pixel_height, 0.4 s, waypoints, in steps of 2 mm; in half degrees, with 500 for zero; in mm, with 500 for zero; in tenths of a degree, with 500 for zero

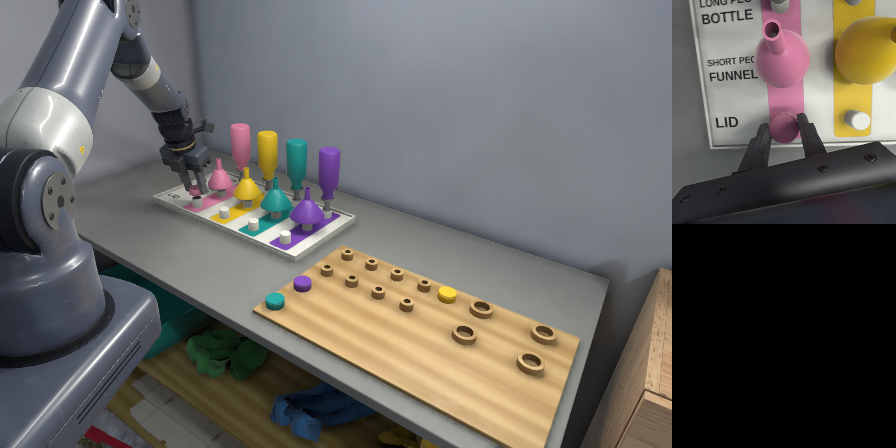R -338 498 1096, 10 96 24, 93 0 -36, 35. Base. Camera 1326, 2 47 88, 100 -4 0

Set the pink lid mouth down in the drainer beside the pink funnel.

R195189411500500500498
